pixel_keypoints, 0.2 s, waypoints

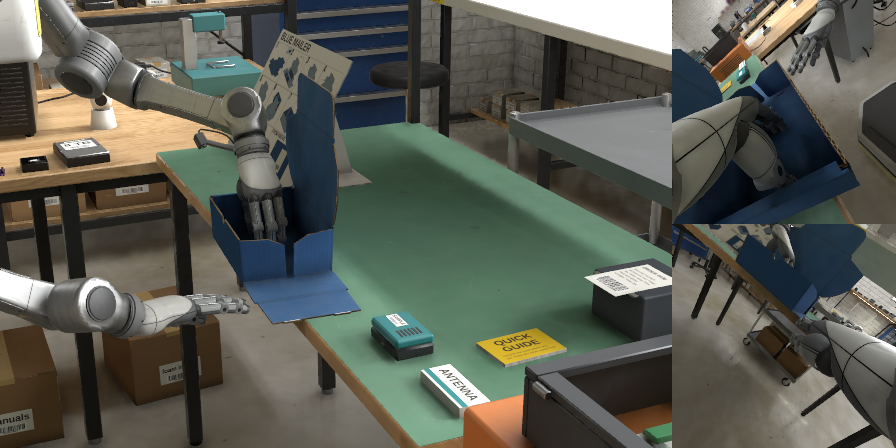R -231 205 1654, 29 78 56, 67 -58 47, 40, tips 30 105 101, 29 155 104, 5 166 110, -19 156 105. L -143 23 1904, 2 94 34, -35 -31 88, 81, tips 11 -2 134, 25 -99 136, 7 -100 135, -11 -100 132. Base. Camera 1477, -2 -94 -35

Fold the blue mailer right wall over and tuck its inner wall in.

R345600505357704503386666506t500499501m500500500r500500500 L417428501415512496427534506t500492500i500504500m499503501r500500500 B499501500
